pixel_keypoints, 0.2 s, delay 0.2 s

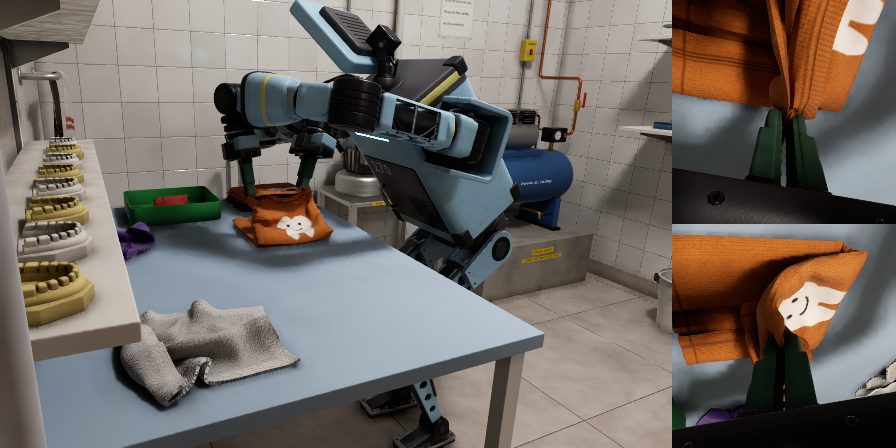R -81 -97 1223, -24 95 -18, 73 6 -68, 4. L -198 -77 1165, 14 98 12, 43 5 -90, 6. Base. Camera 1129, 3 -96 -28

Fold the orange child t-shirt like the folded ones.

R472380535458447531462446535 L401384531412458520409460525 B500500500
